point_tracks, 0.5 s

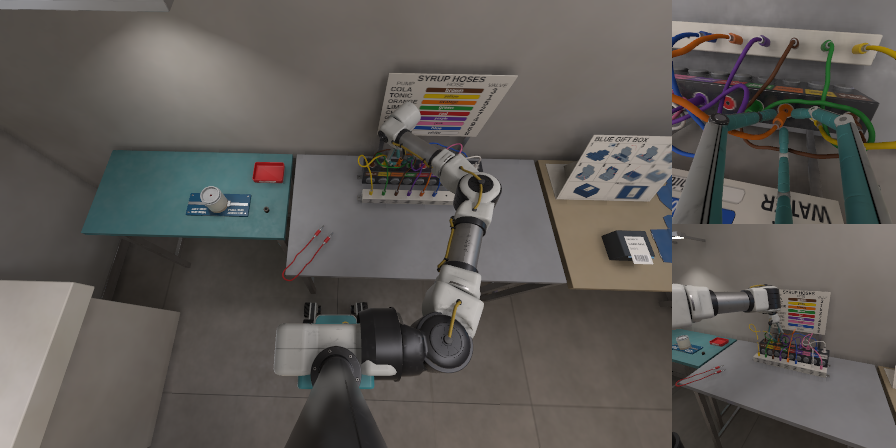R 268 -272 1209, 14 27 95, -89 -39 24, 26, tips 0 -19 199, 17 10 200, -17 9 199. Base. Head 0 68. Camera 1168, 0 -37 -93
0: (400.1, 144.2, 1.094)
1: (402.9, 161.1, 1.203)
2: (392.7, 157.4, 1.214)
3: (0.000, -0.019, 0.199)
4: (0.017, 0.010, 0.200)
5: (-0.017, 0.009, 0.199)
base: (0.000, 0.000, 0.000)
head: (0.001, 1.186)

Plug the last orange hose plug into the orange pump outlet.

0: (405.6, 145.1, 1.087)
1: (404.9, 161.4, 1.200)
2: (394.9, 157.0, 1.207)
3: (0.000, -0.021, 0.200)
4: (0.016, 0.010, 0.200)
5: (-0.016, 0.009, 0.199)
